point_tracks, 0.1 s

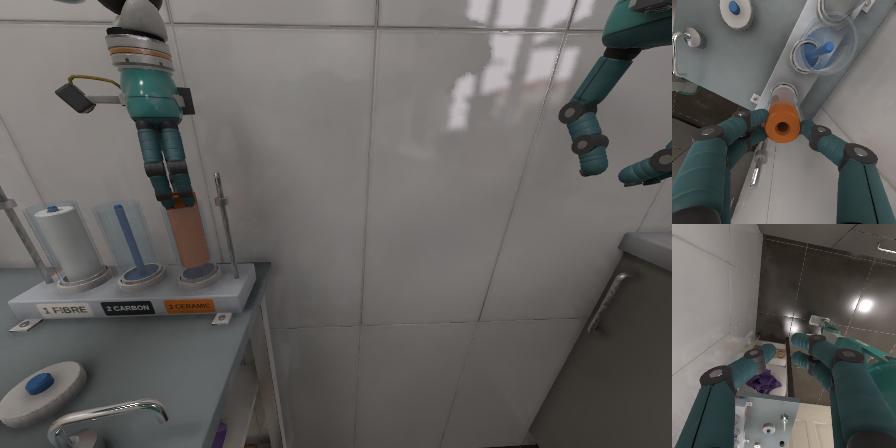R 248 -54 208, 1 92 40, 26 38 -89, 16, tips 0 -17 145, 12 16 147, -12 16 147. L -224 -45 342, 1 92 38, -48 -33 81, 33, tips 0 26 145, 12 -24 146, -12 -25 146. Base. Camera 1076, 0 -92 -39
0: (703.8, -21.7, 0.161)
1: (594.9, 158.1, 0.225)
2: (650.1, 164.6, 0.192)
3: (0.000, -0.017, 0.145)
4: (0.012, 0.016, 0.147)
5: (-0.012, 0.016, 0.147)
10: (152.3, 96.7, 0.296)
11: (178.5, 187.5, 0.364)
12: (176.4, 196.1, 0.320)
13: (0.000, 0.026, 0.145)
14: (0.012, -0.024, 0.146)
15: (-0.012, -0.025, 0.146)
base: (0.000, 0.000, 0.000)

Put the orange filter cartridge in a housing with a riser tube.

0: (704.6, -22.3, 0.161)
1: (595.5, 157.9, 0.224)
2: (650.4, 164.3, 0.192)
3: (0.000, -0.017, 0.146)
5: (-0.012, 0.015, 0.146)
10: (152.2, 96.4, 0.296)
11: (178.5, 187.0, 0.366)
12: (176.2, 196.3, 0.318)
13: (0.000, 0.029, 0.145)
14: (0.012, -0.028, 0.146)
15: (-0.012, -0.029, 0.146)
